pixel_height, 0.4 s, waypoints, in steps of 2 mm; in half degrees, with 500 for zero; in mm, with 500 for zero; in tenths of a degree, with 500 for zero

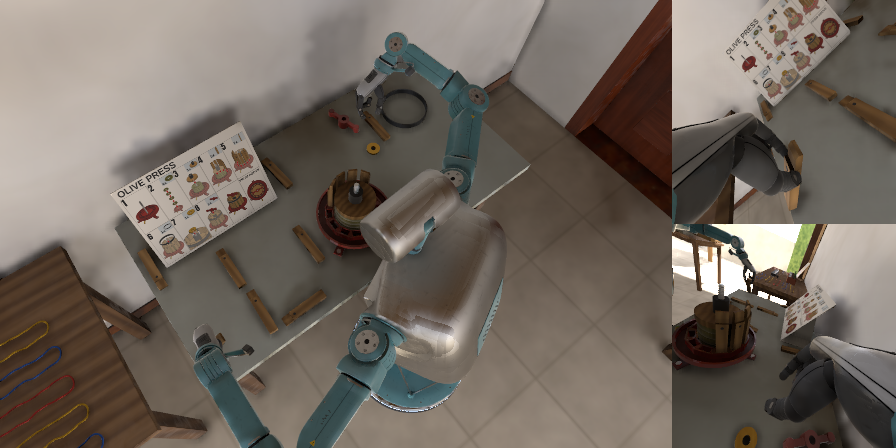R 124 1159 954, 13 94 -31, -93 0 -37, 20, tips 15 22 125, 15 71 125, 6 43 74. L -316 1264 245, 0 100 0, 61 0 -79, 13, tips 15 -27 124, 16 -66 126, 7 -43 67. Base. Camera 2107, 1 90 43, 100 -1 0

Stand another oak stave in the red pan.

R369112474500500500501t500500500i500500500m500500500 L213343422500500500487t501493498i500507498m500499499 B500500500
